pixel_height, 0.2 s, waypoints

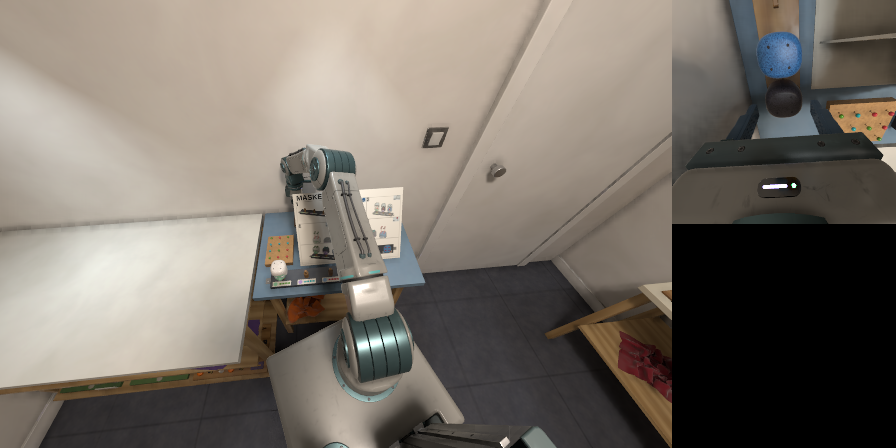R -167 716 728, 0 100 0, 12 0 -99, 75. Camera 816, 0 75 66, 100 0 0

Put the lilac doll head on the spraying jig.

R299209080500500500500
